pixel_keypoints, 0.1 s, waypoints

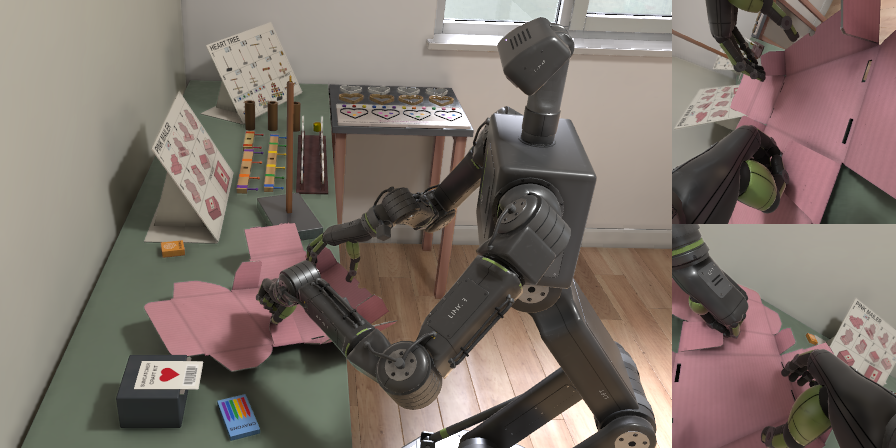R -11 106 1627, -25 87 43, -95 -29 5, 72, tips 15 4 124, 21 90 125, 4 90 125, -12 90 122, -28 92 108. L -137 210 1525, -44 77 46, -2 50 -86, 0, tips 21 -57 93, 20 -50 110, 7 -45 67, -10 -42 59, -22 -41 54. Base. Camera 1755, 4 -87 -49

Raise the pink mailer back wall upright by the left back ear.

R498510496508583502469578489t500500499i500500500m500500500r500500500l500500500 L458573488441647486440638485t498504509i503512488m500500500r500500500l501500499 B500500500
